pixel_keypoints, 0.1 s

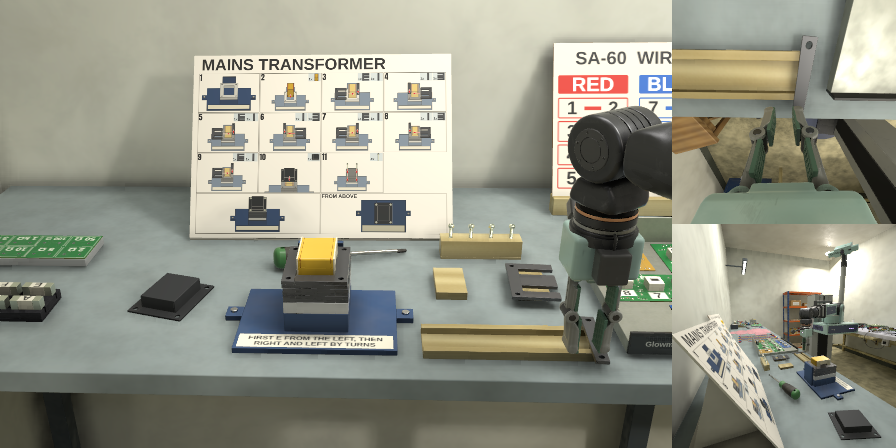R 284 127 826, 1 91 41, 100 -1 -1, 22. Base. Camera 505, -2 -91 -41

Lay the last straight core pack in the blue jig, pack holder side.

R781533493747674496784677490 B500500500
